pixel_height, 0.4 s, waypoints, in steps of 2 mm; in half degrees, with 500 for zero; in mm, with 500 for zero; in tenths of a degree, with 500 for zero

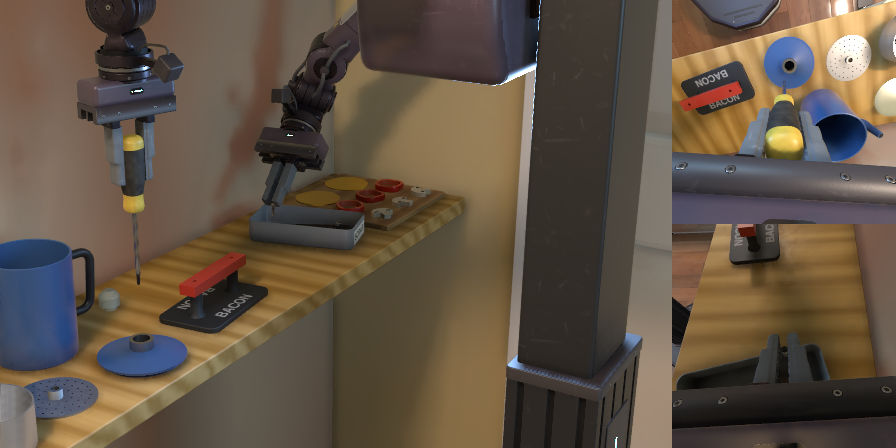R -99 571 1739, -30 68 -66, -91 0 42, 8. L -251 402 1320, 0 100 0, -76 0 -66, 28. Base. Camera 1500, 0 33 94, 100 -1 0

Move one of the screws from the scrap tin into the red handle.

R244206478500500500493 L130171549500500500472 B500500500
